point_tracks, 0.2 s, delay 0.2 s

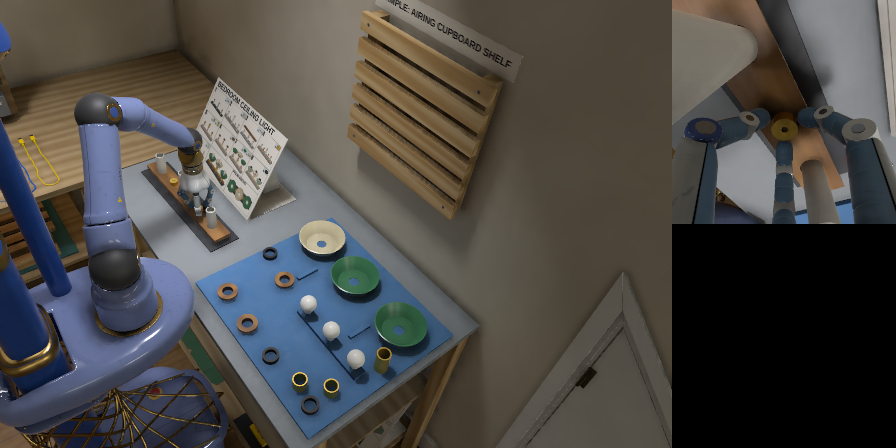R -432 -54 1646, -8 71 70, 95 26 -15, 32, tips 0 -24 146, 21 12 146, -21 12 147. Base. Camera 1200, 8 -71 -70
0: (193.1, 176.1, 1.562)
1: (189.7, 203.5, 1.650)
2: (204.9, 207.7, 1.642)
3: (0.000, -0.024, 0.146)
4: (0.021, 0.012, 0.146)
5: (-0.021, 0.012, 0.147)
base: (0.000, 0.000, 0.000)

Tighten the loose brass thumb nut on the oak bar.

0: (193.3, 176.0, 1.562)
1: (189.8, 208.8, 1.633)
2: (204.9, 202.4, 1.659)
3: (0.000, -0.023, 0.146)
4: (0.020, 0.011, 0.146)
